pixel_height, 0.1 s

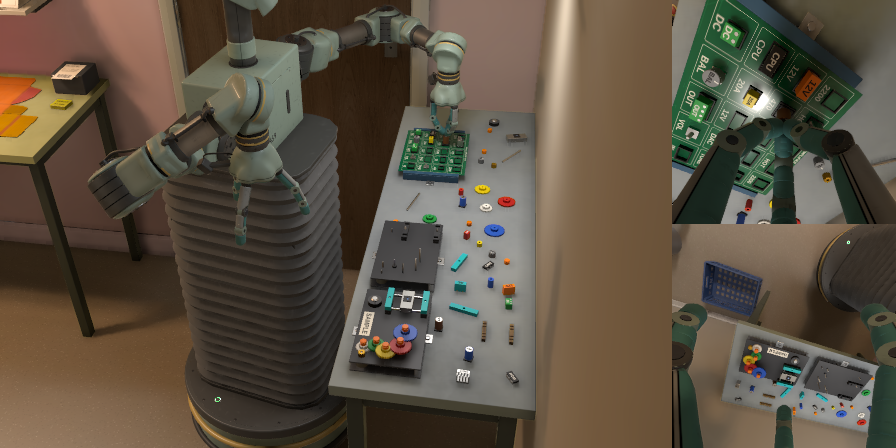R -176 843 1203, 0 100 0, 38 0 93, 142, tips 0 -82 147, 71 41 147, -71 41 147. L 262 1096 1940, 0 100 0, 62 0 79, 0, tips 0 7 148, 7 -4 148, -7 -4 148. Base. Camera 1164, -3 59 81, 100 4 0

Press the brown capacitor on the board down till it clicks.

R260212321500500500500t500500500 L445131059t500494497i493504496m507504496
